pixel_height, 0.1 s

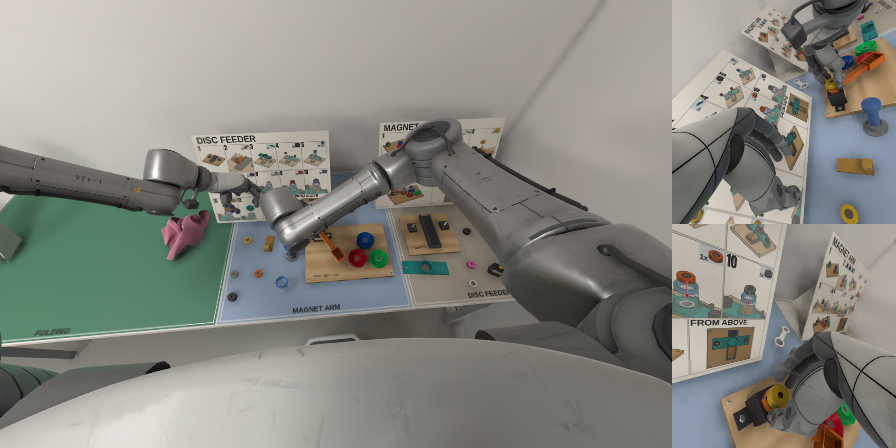R -54 611 387, -1 100 0, 76 0 65, 35, tips 14 23 134, 26 74 136, 7 75 135, -11 43 70. L -281 562 427, 1 100 0, -81 1 -58, 41, tips 14 -22 134, 25 -79 136, 7 -80 135, -11 -43 71. Base. Head -5 57. Camera 694, 0 84 54, 100 0 0

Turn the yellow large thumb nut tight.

R317225084500464500498t501503500i500501500m500501500r500500501 L245206132500500500499t500500500i500500500r500500500 B500500500
